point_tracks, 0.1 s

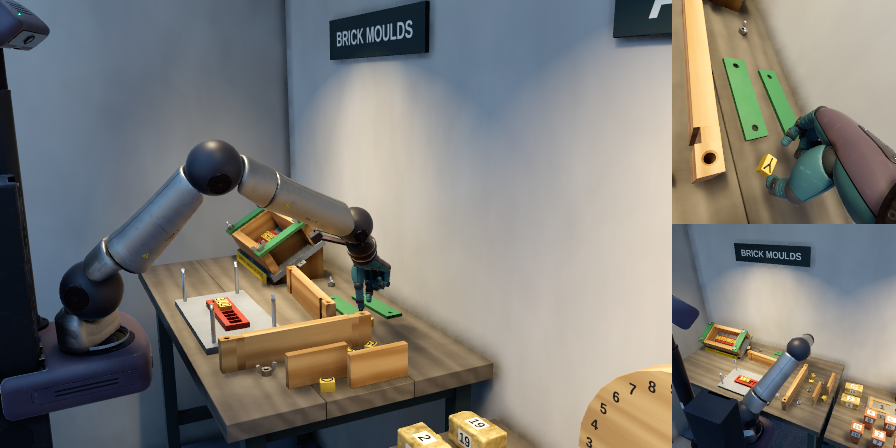R 68 179 1519, 1 98 22, 36 -21 91, 26, tips 15 18 124, 15 76 125, 6 43 74, -10 40 66, -22 39 60. Base. Camera 575, -2 -98 -22
0: (364.2, 250.1, 1.493)
1: (361.0, 303.1, 1.498)
2: (367.2, 296.8, 1.540)
3: (0.015, 0.018, 0.124)
4: (0.015, 0.076, 0.125)
5: (0.006, 0.043, 0.074)
6: (-0.010, 0.040, 0.066)
7: (-0.022, 0.039, 0.060)
base: (0.000, 0.000, 0.000)

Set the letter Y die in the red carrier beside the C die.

0: (366.8, 259.1, 1.496)
1: (363.4, 312.0, 1.502)
2: (370.6, 305.5, 1.543)
4: (0.014, 0.076, 0.125)
7: (-0.021, 0.039, 0.060)
